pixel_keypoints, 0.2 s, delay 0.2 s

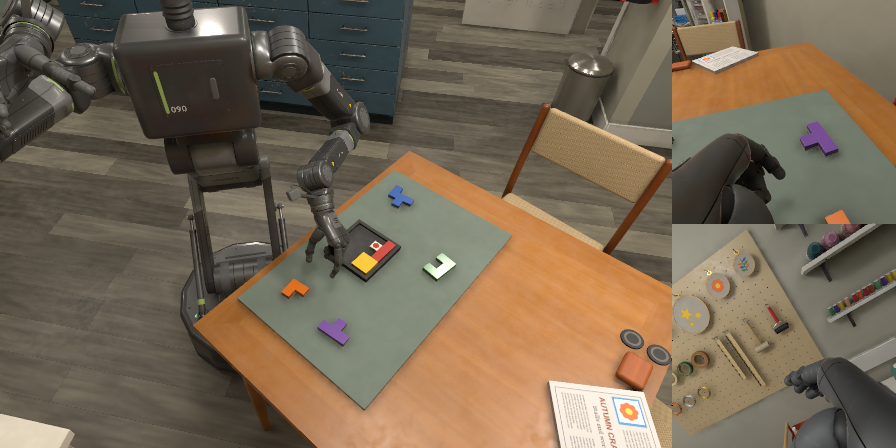R -392 -166 627, 76 62 -19, -56 48 -68, 96, tips 15 -12 123, 21 106 124, 4 106 125, -13 107 122, -28 104 102. L -36 104 1158, -31 87 38, -79 -46 41, 40, tips 15 -9 124, 15 -85 126, 6 -44 74, -10 -41 66, -21 -39 60. Base. Camera 1751, 0 -67 -74

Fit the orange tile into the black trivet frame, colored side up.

R157242500 L476515498454570494471585498t500500500i500500500m500500500l500500500 B500500500
